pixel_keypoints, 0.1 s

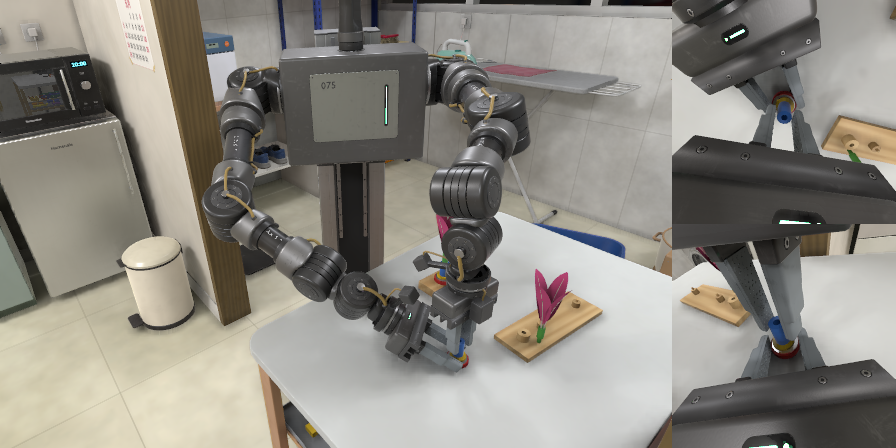R 215 235 799, 87 49 -9, -36 47 -81, 37. L 217 206 780, 5 87 48, 82 -31 48, 24. Base. Camera 1396, -4 -87 -48

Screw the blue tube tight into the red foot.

R560642500620678497616709503 L628591499629664501614683497 B500500500
